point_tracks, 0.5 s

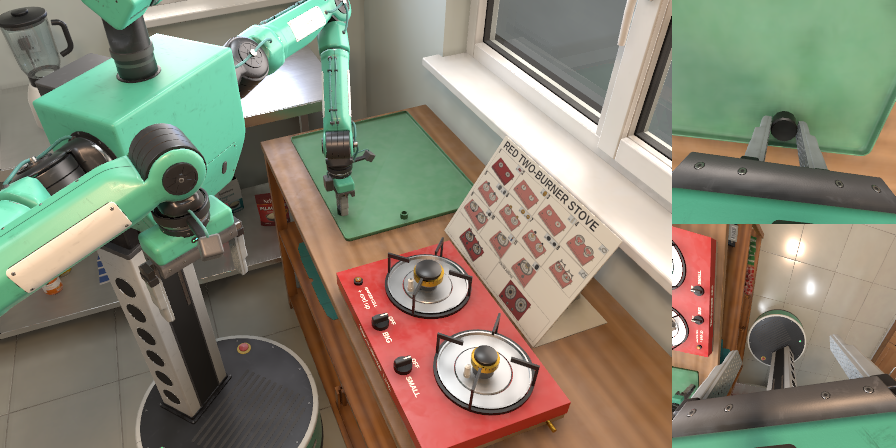R -181 87 798, 5 76 65, -73 48 -49, 110. L 18 -48 1643, 6 75 65, 28 62 -74, 31. Base. Camera 1055, -6 -76 -65
0: (184.0, 219.9, 0.719)
1: (241.7, 261.9, 0.830)
2: (162.4, 312.4, 0.766)
10: (339.1, 171.7, 1.565)
11: (344.1, 211.6, 1.624)
12: (338.8, 200.9, 1.662)
base: (0.000, 0.000, 0.000)

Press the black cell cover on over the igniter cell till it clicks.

0: (184.1, 219.9, 0.719)
1: (241.8, 261.9, 0.830)
2: (162.5, 312.4, 0.766)
10: (338.3, 162.8, 1.546)
11: (342.9, 202.4, 1.610)
12: (338.6, 193.8, 1.640)
